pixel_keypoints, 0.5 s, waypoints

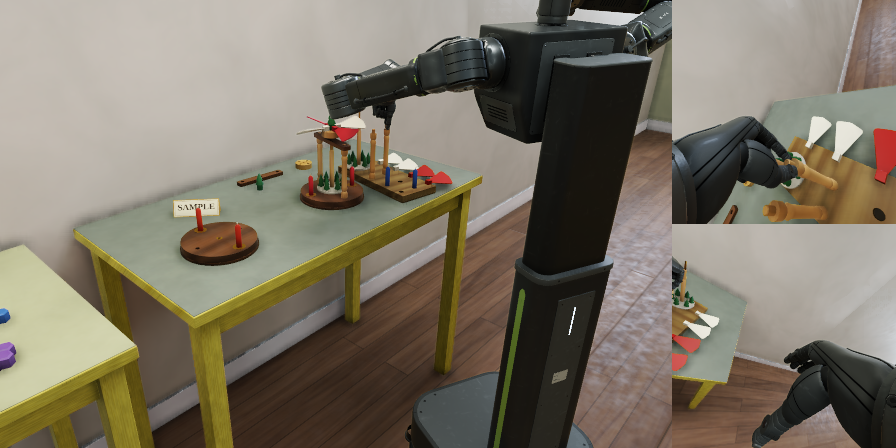R 577 -491 1607, 0 90 43, -30 -42 86, 81, tips 13 -10 103, 18 89 104, 3 90 105, -11 90 102, -24 88 86. L 162 -312 1745, 0 90 43, 14 43 -89, 0, tips 13 -31 105, 13 -49 106, 6 -37 57, -8 -34 52, -18 -33 46. Base. Camera 1521, 0 -90 -44

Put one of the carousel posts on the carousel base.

R702183500706252500685245500 L550250476550310477549309477t501493498i501507498m500500500r500499499l500499499
